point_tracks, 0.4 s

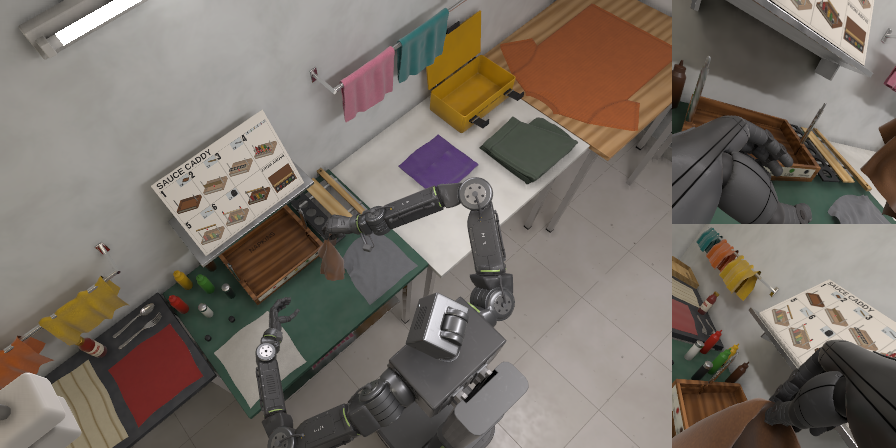R -24 43 1621, -35 39 85, -92 -28 -26, 0, tips 13 33 106, 16 44 106, 2 43 107, -11 38 102, -24 40 91. L -151 282 1716, 75 -39 54, 63 67 -39, 36, tips 13 -15 104, 18 -63 105, 3 -63 105, -10 -64 102, -23 -65 92. Base. Camera 1821, -10 -48 -87
0: (341.0, 221.7, 1.519)
1: (330.4, 236.9, 1.624)
2: (324.7, 235.2, 1.618)
3: (0.013, 0.033, 0.106)
4: (0.016, 0.044, 0.106)
5: (0.002, 0.043, 0.107)
6: (-0.011, 0.038, 0.102)
7: (-0.024, 0.040, 0.091)
10: (262.5, 322.1, 1.652)
11: (296.1, 310.7, 1.705)
12: (286.4, 298.9, 1.727)
13: (0.013, -0.015, 0.104)
14: (0.018, -0.063, 0.105)
15: (0.003, -0.063, 0.105)
16: (-0.010, -0.064, 0.102)
17: (-0.023, -0.065, 0.092)
base: (0.000, 0.000, 0.000)

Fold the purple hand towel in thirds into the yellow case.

0: (340.0, 216.6, 1.523)
1: (329.0, 235.0, 1.622)
2: (323.2, 234.3, 1.615)
3: (0.015, 0.054, 0.098)
4: (0.016, 0.033, 0.102)
5: (0.004, 0.034, 0.103)
10: (262.1, 317.7, 1.665)
11: (296.5, 306.8, 1.708)
12: (287.5, 294.6, 1.731)
15: (0.004, -0.063, 0.105)
